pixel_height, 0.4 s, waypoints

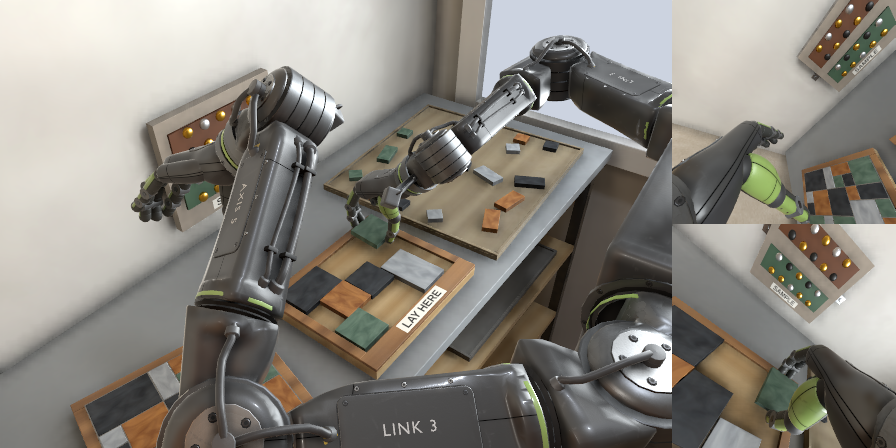R 29 648 796, -7 100 7, -76 -10 64, 54, tips 15 10 125, 24 79 125, 6 79 125, -10 42 56, -22 41 51. L -187 426 530, -29 94 -15, 79 15 -59, 96, tips 15 12 123, 21 -106 124, 4 -106 125, -13 -107 122, -28 -104 102. Base. Camera 701, -3 63 78, 100 5 0

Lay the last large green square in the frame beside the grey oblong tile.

R371230041499500501485t501514499i500493500m499493499r499500501l501499501 L197230274500500500500 B500500500
